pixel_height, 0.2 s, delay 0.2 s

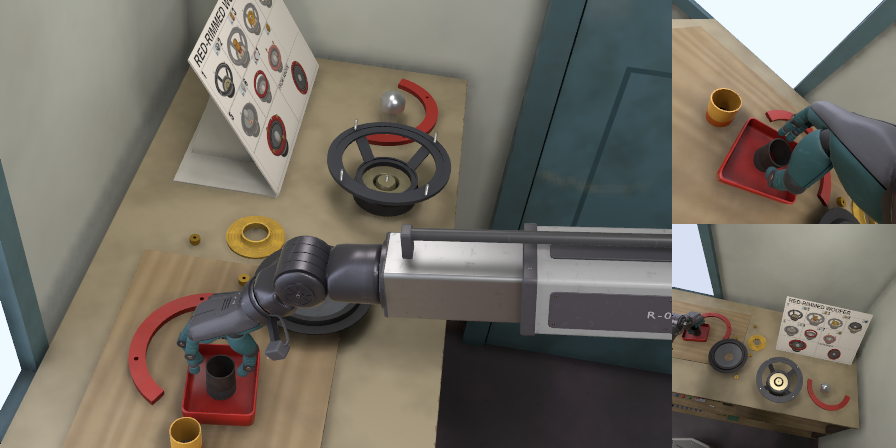R -96 992 733, 1 100 0, -99 1 16, 50, tips 15 15 122, 24 80 123, 6 80 123, -8 31 78, -18 32 70. Base. Camera 1059, 5 70 72, 100 -7 0

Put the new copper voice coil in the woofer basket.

R205363110500495500502t500499500i500501500m500501500r500500499l500500500 B500500500
